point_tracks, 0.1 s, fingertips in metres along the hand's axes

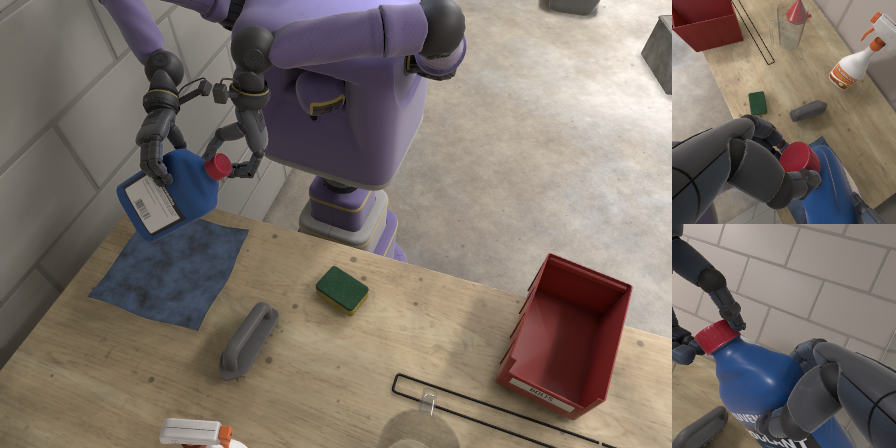R -294 -95 882, 26 91 32, -32 39 -86, 53, tips 21 5 106, 26 74 106, 7 74 106. L -195 -113 851, -75 45 48, -65 -65 -40, 34, tips 38 -14 104, 26 -63 107, 7 -63 107. Camera 980, -3 -60 -80
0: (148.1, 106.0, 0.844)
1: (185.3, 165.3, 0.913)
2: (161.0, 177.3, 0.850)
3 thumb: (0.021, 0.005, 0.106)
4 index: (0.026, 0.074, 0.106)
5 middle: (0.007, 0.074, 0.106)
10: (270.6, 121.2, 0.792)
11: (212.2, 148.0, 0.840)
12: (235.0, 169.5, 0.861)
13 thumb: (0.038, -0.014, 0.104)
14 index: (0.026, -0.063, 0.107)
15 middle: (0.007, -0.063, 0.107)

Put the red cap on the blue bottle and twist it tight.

0: (148.3, 107.0, 0.843)
1: (184.1, 166.1, 0.910)
2: (166.1, 176.8, 0.860)
3 thumb: (0.017, 0.045, 0.097)
4 index: (0.026, 0.047, 0.099)
5 middle: (0.007, 0.059, 0.105)
10: (269.3, 121.0, 0.792)
11: (209.9, 148.6, 0.837)
12: (235.3, 169.6, 0.864)
13 thumb: (0.037, -0.011, 0.104)
14 index: (0.026, -0.066, 0.107)
15 middle: (0.007, -0.066, 0.106)
